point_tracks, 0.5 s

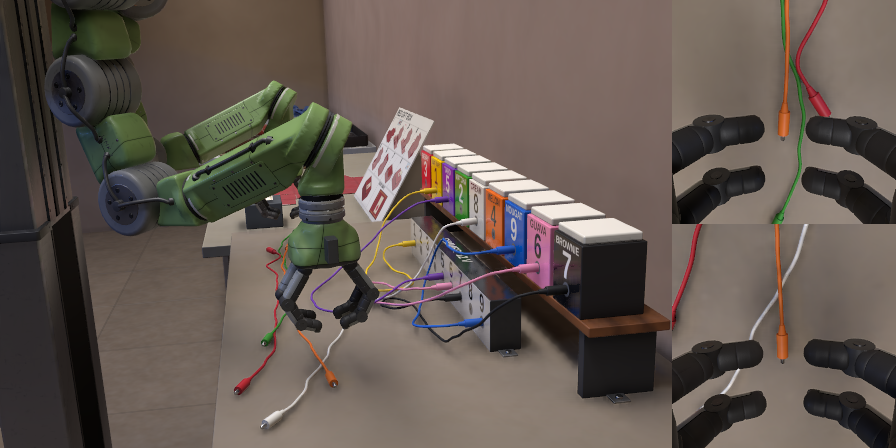R -11 138 976, 5 97 24, 97 -10 22, 23, tips 19 -19 131, 18 20 130, -18 20 131, -18 -20 131. L -112 -13 1599, 5 97 24, -100 4 5, 24, tips 19 20 130, 18 -20 130, -18 -20 131, -18 20 131. Base. Camera 447, -5 -97 -24
0: (322.5, 239.3, 0.947)
1: (311.4, 327.3, 0.971)
2: (342.5, 323.0, 0.981)
3: (0.019, -0.019, 0.131)
4: (0.018, 0.020, 0.130)
5: (-0.018, 0.020, 0.131)
6: (-0.018, -0.020, 0.131)
10: (280.5, 163.3, 1.570)
11: (274.6, 217.5, 1.600)
12: (294.2, 216.7, 1.598)
13: (0.019, 0.020, 0.130)
14: (0.018, -0.020, 0.130)
15: (-0.018, -0.020, 0.131)
16: (-0.018, 0.020, 0.131)
base: (0.000, 0.000, 0.000)

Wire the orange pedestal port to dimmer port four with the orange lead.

0: (321.6, 285.5, 0.974)
1: (312.4, 369.7, 0.999)
2: (339.7, 365.5, 1.008)
3: (0.019, -0.016, 0.131)
4: (0.018, 0.016, 0.130)
5: (-0.018, 0.016, 0.130)
6: (-0.018, -0.016, 0.131)
10: (283.5, 194.6, 1.578)
11: (278.4, 248.3, 1.605)
12: (296.0, 246.9, 1.609)
13: (0.019, 0.016, 0.130)
14: (0.018, -0.016, 0.130)
15: (-0.018, -0.016, 0.131)
16: (-0.018, 0.016, 0.131)
